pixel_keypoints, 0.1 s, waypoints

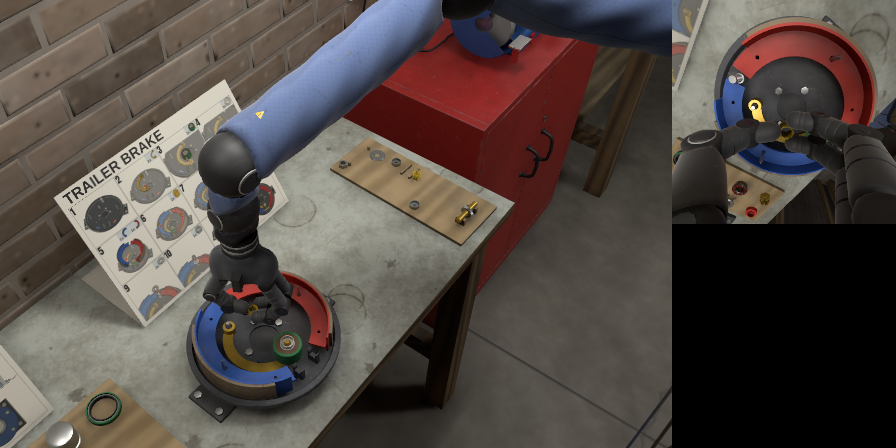R -147 153 1239, 1 68 74, 99 9 -10, 4, tips 0 -15 158, 15 11 159, -15 12 160. Base. Camera 1140, -1 -67 -74

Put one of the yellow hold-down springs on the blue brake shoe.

R395586481398649482408651483t500503498i500499499m500498499 B500500501
